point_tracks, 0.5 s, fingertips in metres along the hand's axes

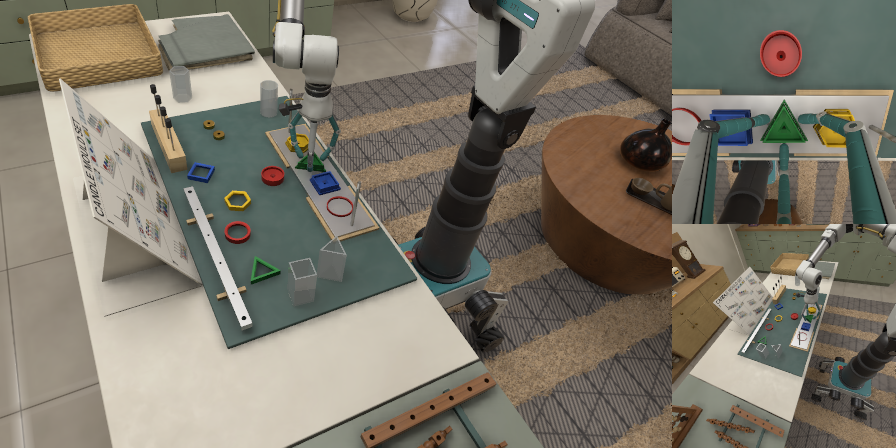R -63 -165 1305, -11 68 73, 6 -72 69, 50, tips 0 -31 200, 27 16 200, -27 16 199. Base. Camera 1664, 10 -68 -73
0: (313.8, 119.9, 1.218)
1: (309.0, 167.5, 1.281)
2: (311.5, 150.0, 1.329)
3 thumb: (0.000, -0.031, 0.200)
4 index: (0.027, 0.016, 0.200)
5 middle: (-0.027, 0.016, 0.199)
base: (0.000, 0.000, 0.000)

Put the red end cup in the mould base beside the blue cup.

0: (308.4, 107.4, 1.183)
1: (306.2, 159.6, 1.240)
2: (304.4, 137.2, 1.299)
3 thumb: (0.000, -0.041, 0.200)
4 index: (0.035, 0.020, 0.200)
5 middle: (-0.035, 0.020, 0.199)
